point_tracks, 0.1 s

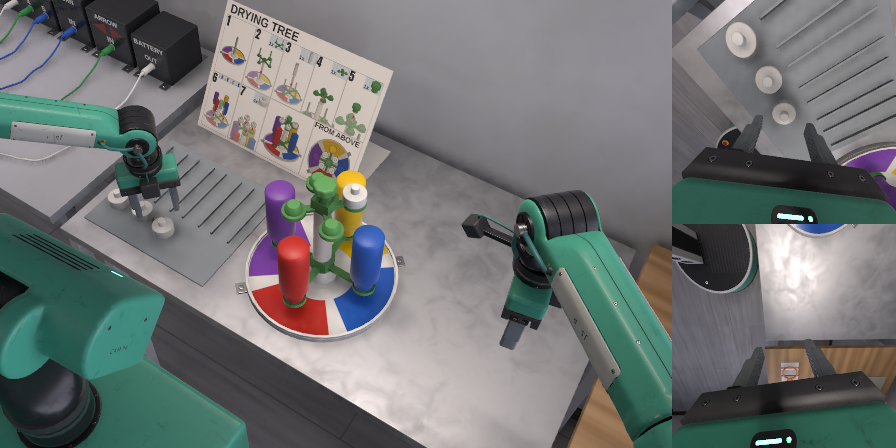R 246 132 944, -3 63 77, 39 -71 59, 60. L -356 -33 1370, -2 62 78, 96 -20 19, 62. Base. Camera 1141, 4 -62 -78
0: (536.7, 268.0, 0.852)
1: (507.2, 342.6, 0.920)
2: (520.8, 296.5, 0.968)
10: (144.4, 165.0, 1.276)
11: (176.8, 202.3, 1.378)
12: (135.4, 210.4, 1.363)
base: (0.000, 0.000, 0.000)

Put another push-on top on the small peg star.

0: (536.7, 268.0, 0.851)
1: (507.2, 342.6, 0.920)
2: (520.8, 296.5, 0.968)
10: (146.7, 172.6, 1.291)
11: (178.4, 208.9, 1.393)
12: (137.6, 217.1, 1.378)
